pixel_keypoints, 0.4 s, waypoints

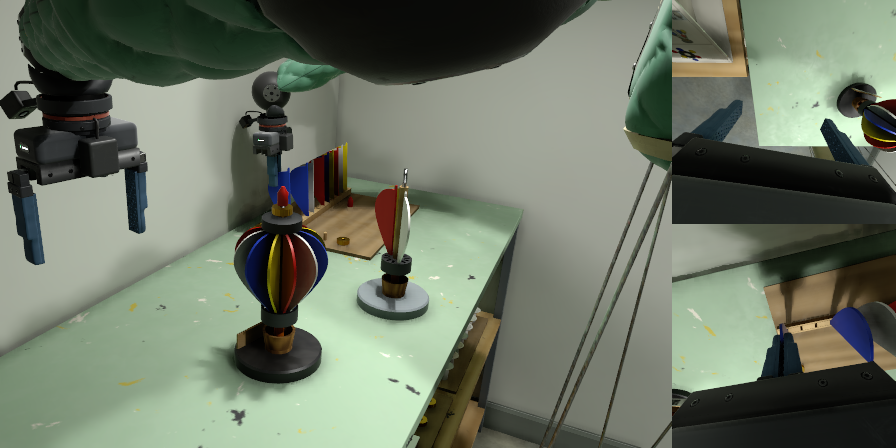R -145 -103 1404, 0 95 33, 38 -30 87, 3. L -270 12 646, -5 93 35, 61 -25 75, 110. Base. Camera 547, 6 -93 -35

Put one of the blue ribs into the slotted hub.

R440333484441411486444408482 L243353500305493500195541500 B500500500
